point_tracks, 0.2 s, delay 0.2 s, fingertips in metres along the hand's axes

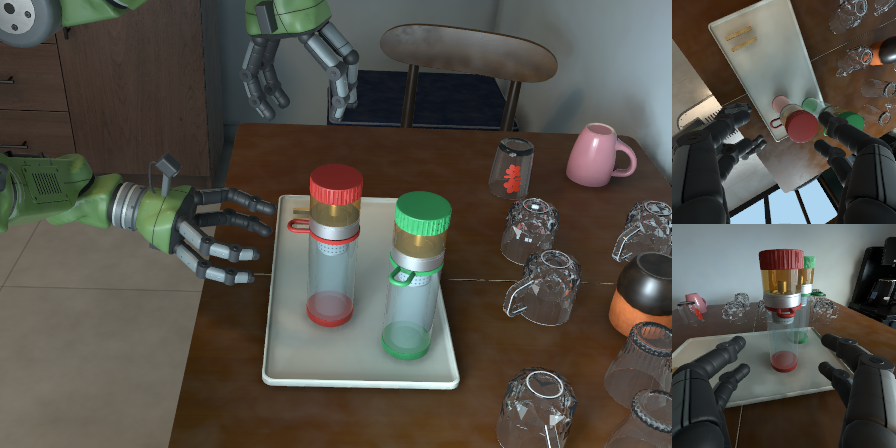R -104 21 936, 96 26 1, -14 55 -83, 84, tips 18 -50 146, 18 50 147, -18 50 147, -18 -50 146. L -33 -144 870, 20 84 51, 88 8 -46, 76, tips 19 46 147, 18 -46 147, -18 -46 146, -18 46 146. Base. Camera 656, 4 -83 -56
0: (163.7, 214.9, 0.935)
1: (263.2, 217.6, 0.979)
2: (244.3, 263.6, 0.893)
3 thumb: (0.018, -0.050, 0.146)
4 index: (0.018, 0.050, 0.147)
5 middle: (-0.018, 0.050, 0.147)
6 ring: (-0.018, -0.050, 0.146)
10: (283.4, 3.0, 0.809)
11: (342.6, 102.6, 0.848)
12: (273.1, 102.6, 0.893)
13 thumb: (0.019, 0.046, 0.147)
14 index: (0.018, -0.046, 0.147)
15 middle: (-0.018, -0.046, 0.146)
16 ring: (-0.018, 0.046, 0.146)
base: (0.000, 0.000, 0.000)

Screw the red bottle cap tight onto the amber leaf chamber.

done
